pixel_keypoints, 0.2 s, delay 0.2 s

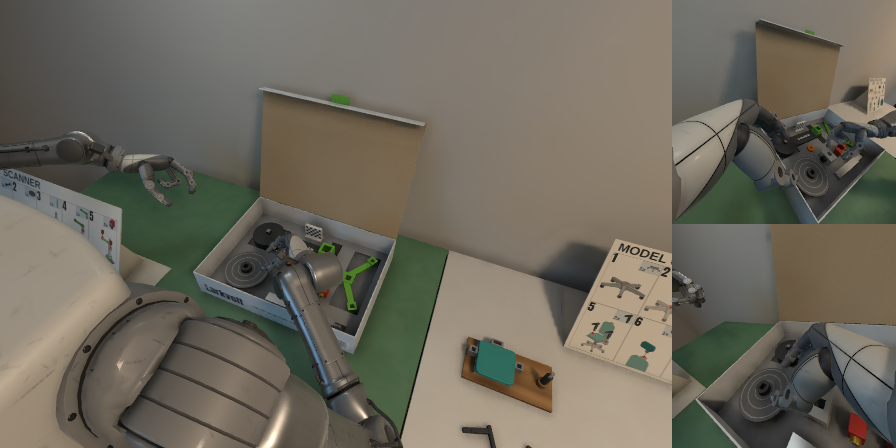R -179 89 927, -76 36 54, 15 -71 68, 25, tips 14 22 134, 16 79 135, 7 47 80, -11 44 71. L -403 -76 904, 55 82 17, -63 54 -55, 50, tips 13 -18 134, 25 -84 135, 7 -84 135, -11 -43 72. Base. Camera 1678, 2 -70 -72

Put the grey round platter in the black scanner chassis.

R438526547407556548412540541t500500500i500500500m500500499r500500499 L314396500332464503354446498t500500500i500500500m500500500r500500500
